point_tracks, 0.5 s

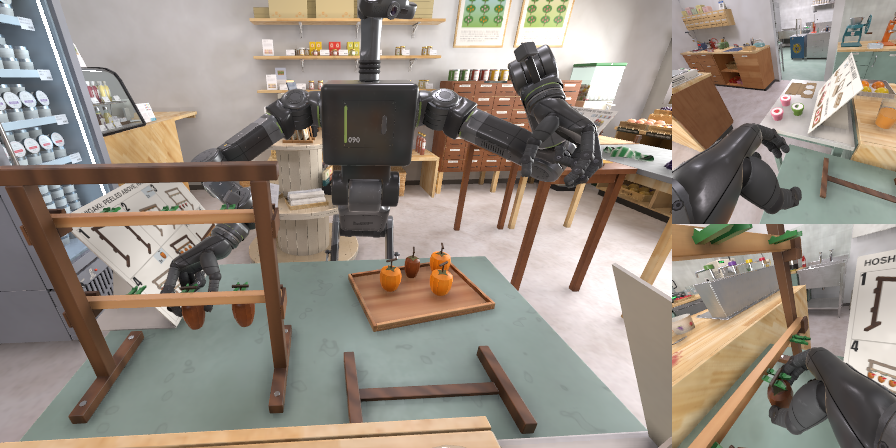R -259 149 557, 16 92 -37, -97 8 -21, 33, tips 15 21 124, 24 69 125, 6 70 125, -10 43 56, -22 42 51. L 366 -87 529, -38 92 7, -65 -32 69, 51, tips 15 -14 125, 24 -80 125, 6 -80 126, -10 -40 66, -21 -39 59. Base. Camera 491, -1 -90 -43
0: (192.4, 242.8, 0.601)
1: (207.2, 303.2, 0.562)
2: (175.7, 307.4, 0.551)
3: (0.015, 0.021, 0.124)
4: (0.024, 0.069, 0.125)
5: (0.006, 0.070, 0.125)
6: (-0.010, 0.043, 0.056)
7: (-0.022, 0.042, 0.051)
10: (578.1, 106.0, 0.521)
11: (525.7, 168.4, 0.554)
12: (572.4, 176.9, 0.505)
13: (0.015, -0.014, 0.125)
14: (0.024, -0.080, 0.125)
15: (0.006, -0.080, 0.126)
16: (-0.010, -0.040, 0.066)
17: (-0.021, -0.039, 0.059)
base: (0.000, 0.000, 0.000)

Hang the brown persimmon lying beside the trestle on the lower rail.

0: (192.7, 242.9, 0.602)
1: (211.9, 302.6, 0.564)
2: (171.0, 307.8, 0.550)
3: (0.016, 0.011, 0.125)
4: (0.024, 0.080, 0.125)
5: (0.006, 0.080, 0.126)
6: (-0.010, 0.041, 0.060)
7: (-0.022, 0.042, 0.053)
10: (578.2, 106.0, 0.521)
11: (525.5, 168.4, 0.554)
12: (572.5, 176.9, 0.505)
